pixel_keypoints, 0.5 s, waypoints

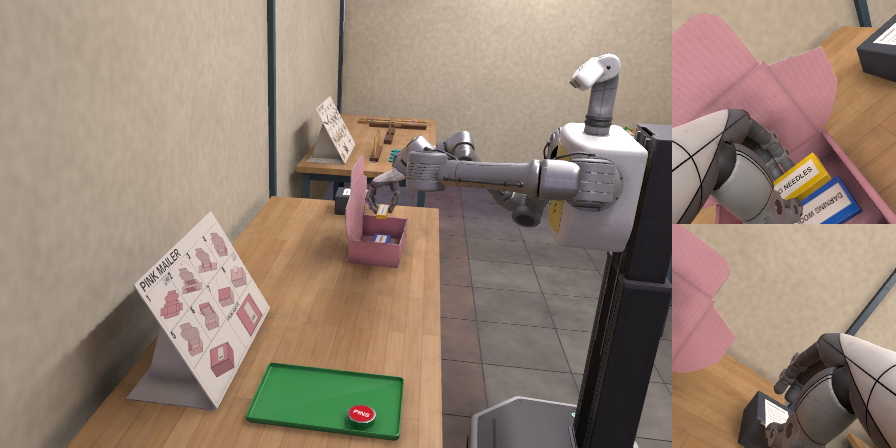R 237 -183 2155, -54 74 41, -81 -59 -2, 32, tips 15 27 134, 25 75 135, 7 75 136, -11 75 132. L 153 -52 1976, -2 94 35, 98 10 -20, 27, tips 15 -27 134, 25 -70 135, 7 -70 135, -11 -70 131. Base. Camera 784, 3 -93 -36

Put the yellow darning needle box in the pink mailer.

R585383499570428499560417500t500500501i500500500m500500500r500500500 L547425500549479501540477500t500488497i500505499m500504499r500502499 B500500500
